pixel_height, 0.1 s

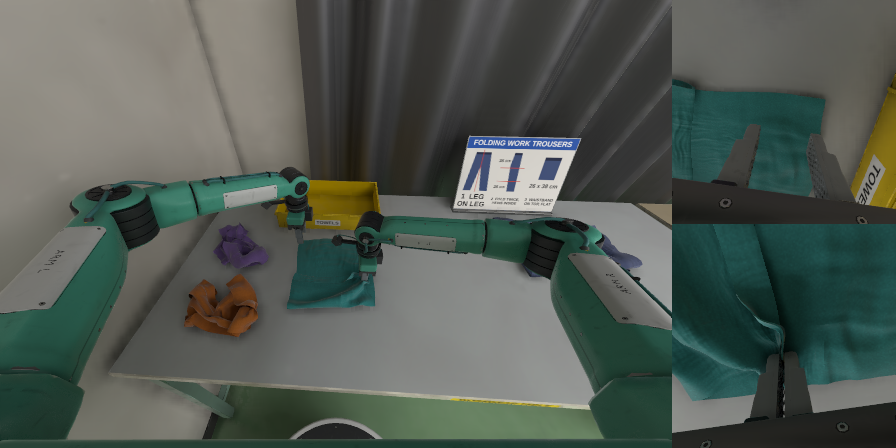R 92 616 432, 1 100 0, 5 0 100, 3. L -118 552 553, 1 100 0, 6 0 100, 42. Base. Head 0 42. Camera 634, 0 67 74, 100 0 0

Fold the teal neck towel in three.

R363274017500500500497 L301235081 B500500500
